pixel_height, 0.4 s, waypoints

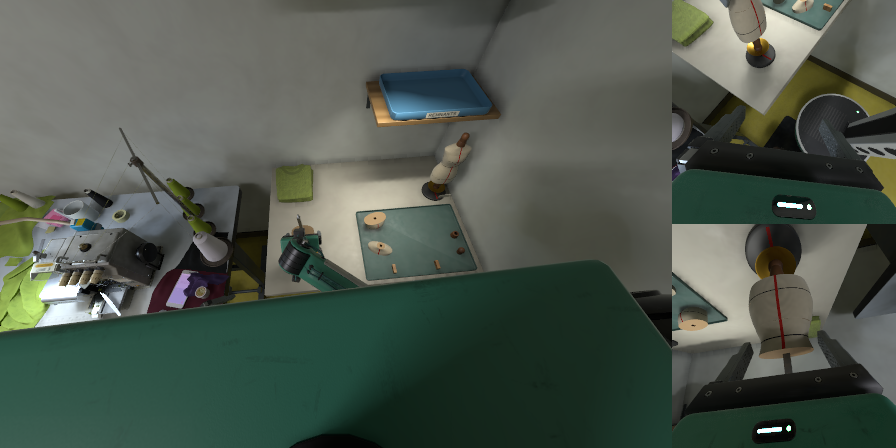R -119 707 358, -5 74 67, -100 0 -8, 96. L -290 709 95, 49 74 46, 53 16 -83, 110. Base. Camera 915, -1 87 50, 100 1 0

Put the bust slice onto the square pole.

R315240210499484498500 L237316206 B500500500
